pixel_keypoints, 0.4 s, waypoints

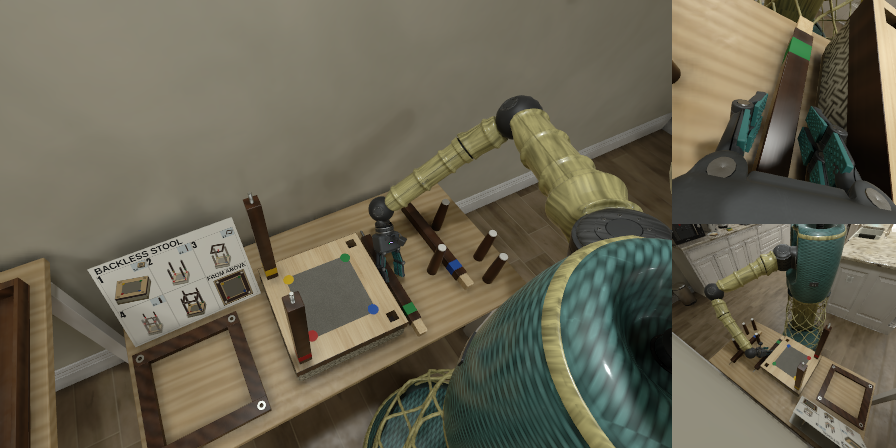R 193 172 1282, 18 96 21, -90 24 -36, 53. Base. Camera 1181, 1 -60 -80

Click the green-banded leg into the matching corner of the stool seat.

R548526509561571507546579512 B500500500
